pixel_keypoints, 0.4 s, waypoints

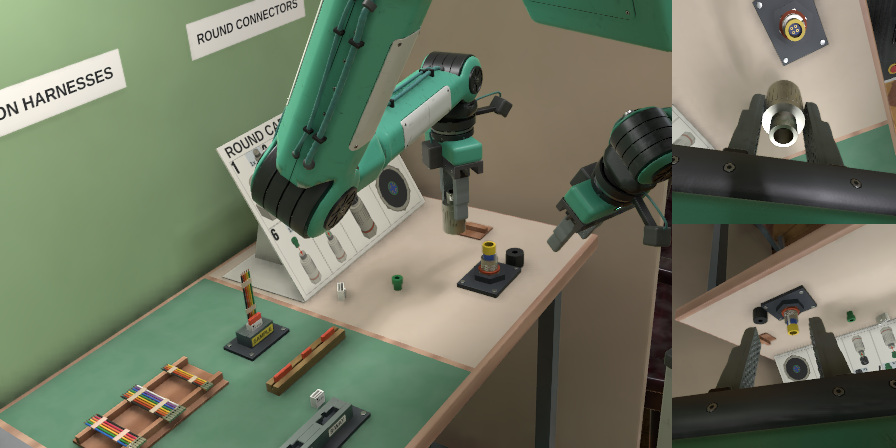R 331 16 1144, -22 53 82, -85 32 -43, 45. L 186 -28 1269, 10 88 46, 29 41 -86, 34. Base. Camera 1528, -9 -88 -46

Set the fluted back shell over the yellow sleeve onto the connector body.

R774444500 L649373516660484521642470511 B500500500
